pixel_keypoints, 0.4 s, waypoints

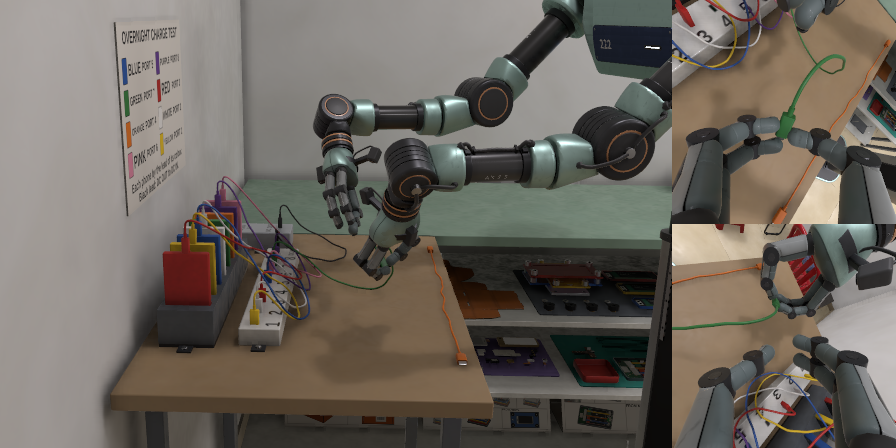R 22 -3 1328, 12 86 -49, -42 -40 -81, 19, tips 0 -19 146, 12 18 146, -12 17 146. L 83 74 1278, -11 66 74, 80 -39 47, 5, tips 0 12 129, 12 -12 131, -12 -8 130. Base. Camera 1398, 1 -96 -27

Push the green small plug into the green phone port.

R500417488513510490502495486t500500500i500500500m500500500 L552485510543532519534540523t500491495i500509495m500502499 B500500500
